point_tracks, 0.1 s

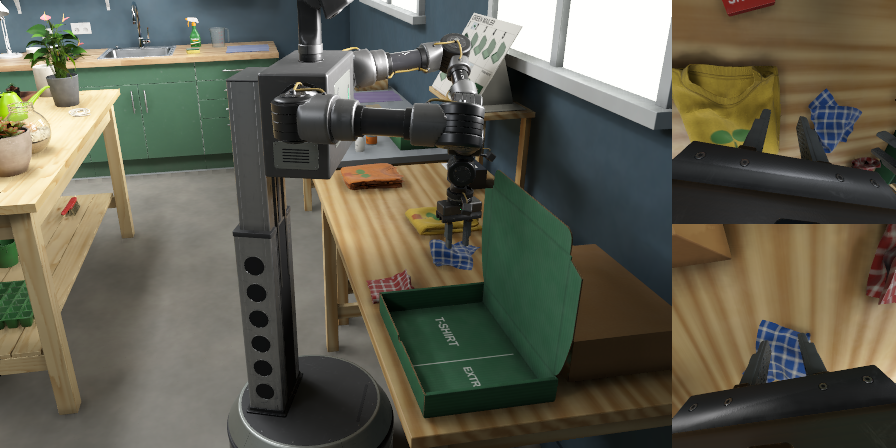R 329 49 1719, 3 91 41, -96 13 -23, 39. L 390 -68 1928, 5 98 20, -8 20 -98, 38. Base. Camera 1658, -2 -91 -41
0: (458.5, 200.3, 1.669)
1: (466.0, 239.7, 1.726)
2: (446.1, 242.7, 1.712)
10: (462.7, 161.4, 1.904)
11: (464.3, 202.4, 1.900)
12: (462.2, 199.2, 1.956)
base: (0.000, 0.000, 0.000)

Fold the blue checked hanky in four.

0: (459.7, 200.5, 1.667)
1: (468.0, 240.5, 1.720)
2: (446.8, 242.1, 1.716)
10: (464.3, 163.8, 1.894)
11: (464.5, 205.0, 1.890)
12: (465.5, 201.7, 1.944)
